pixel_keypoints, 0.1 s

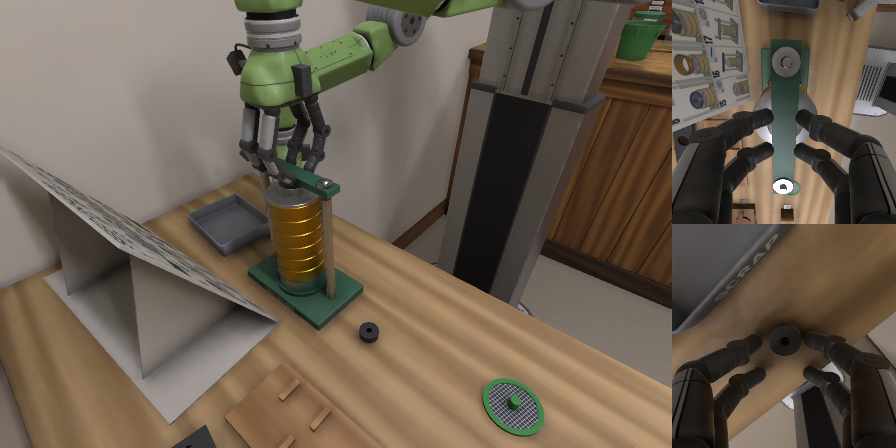R -102 -50 811, 3 80 61, -6 -60 80, 38, tips 18 -27 147, 18 27 147, -18 27 146, -18 -27 146. L -63 -79 489, 3 80 60, 68 -46 57, 19, tips 19 18 146, 18 -18 146, -18 -17 146, -18 18 146. Camera 464, -3 -80 -60

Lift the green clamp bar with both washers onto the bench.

R448393501454475504455456497t500500500i500500500m500499500r500500500 L440251476459390472445399488t500493497i500511496m500511496r500490496
